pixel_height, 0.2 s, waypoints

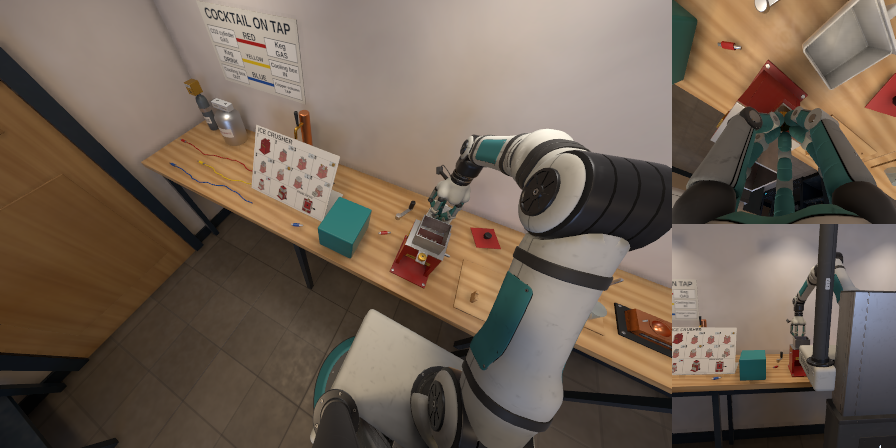R 367 644 471, -8 99 -13, 74 -3 -67, 15, tips 0 -13 146, 14 -4 147, 9 12 147, -10 15 148, -13 -3 146. Base. Camera 840, 0 83 55, 100 0 0

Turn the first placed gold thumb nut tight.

R438214193496553492497t500499502i501502500m499499500r501497499l498493503 B500500500
